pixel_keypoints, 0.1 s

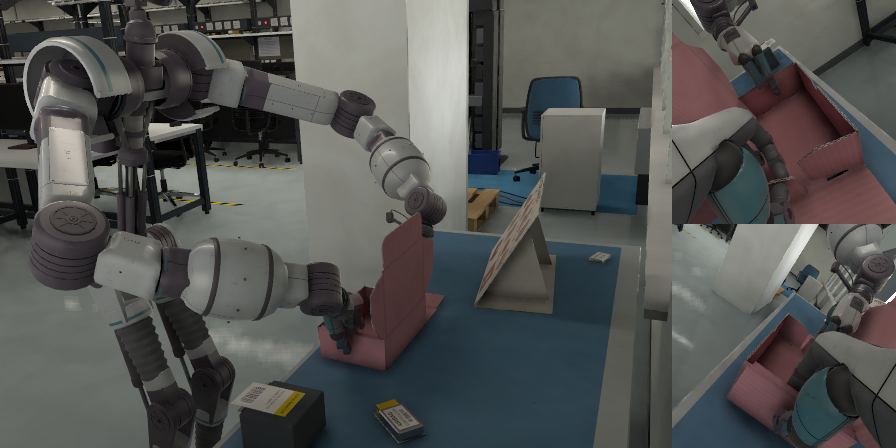R 28 264 1368, 14 88 44, 39 -46 80, 0, tips 22 48 151, 24 71 154, 9 56 80. L 172 198 1551, 6 95 31, 43 -30 85, 0, tips 22 -44 133, 29 -66 135, 9 -56 79. Base. Camera 714, -6 -95 -30

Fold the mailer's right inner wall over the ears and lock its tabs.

R504616503509688501513677505t502522491i505475489m500500499 L563548501566611504562618500t501507500i498491500m500501504 B500500500
